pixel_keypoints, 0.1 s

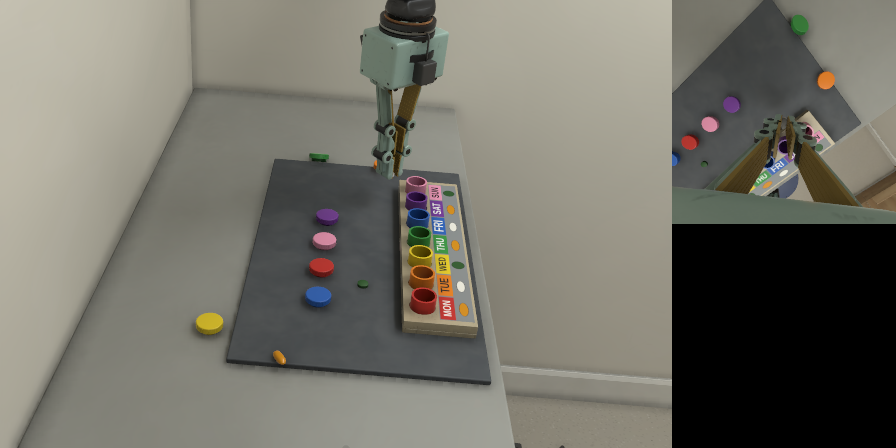R 95 -107 1431, -7 84 54, 77 -29 56, 10. Base. Camera 766, 7 -84 -54

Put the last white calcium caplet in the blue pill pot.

R568319485555417487566412483 B500500500
